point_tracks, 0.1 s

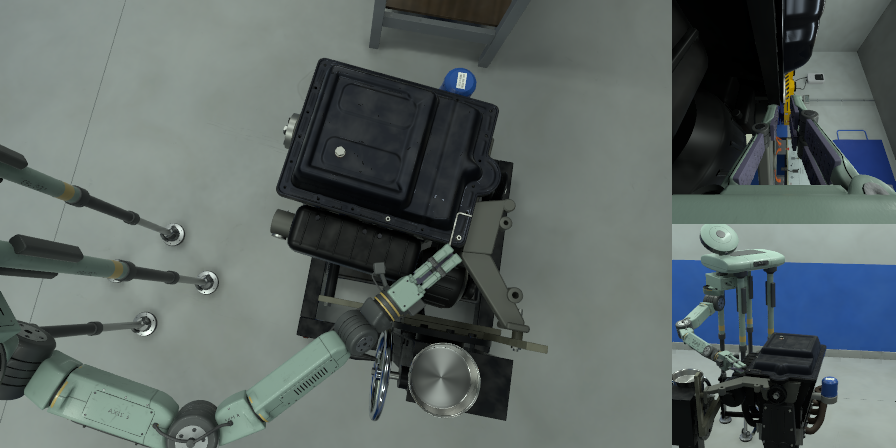R 233 71 942, 78 -61 10, 0 -17 -99, 14. Camera 1885, 0 -17 -99
0: (402.1, 292.6, 0.929)
1: (444.1, 257.5, 0.959)
2: (448.1, 256.0, 0.925)

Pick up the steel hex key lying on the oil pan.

0: (401.1, 288.7, 0.930)
1: (443.1, 253.7, 0.959)
2: (447.1, 252.0, 0.925)
